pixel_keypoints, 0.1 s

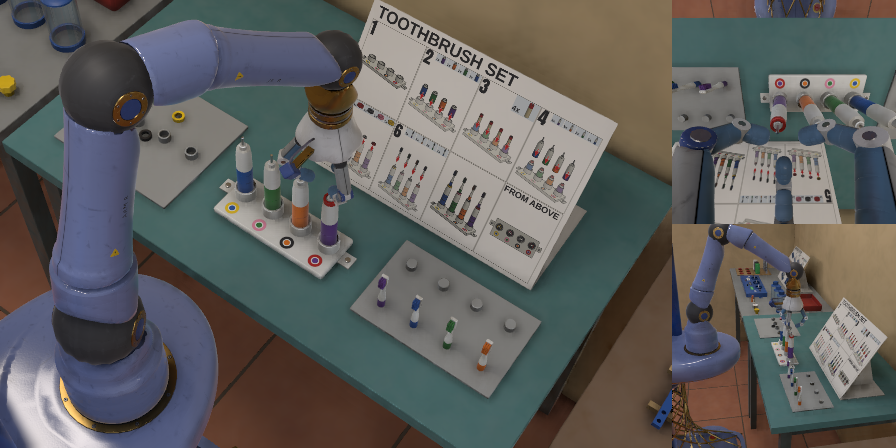R -14 -63 1454, -4 57 82, -41 -76 51, 33, tips 0 -25 133, 21 12 132, -21 12 133. Base. Camera 2186, 4 -57 -82

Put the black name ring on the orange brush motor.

R471331506477433504462391506t500500500i500499500m500500500 B500500500
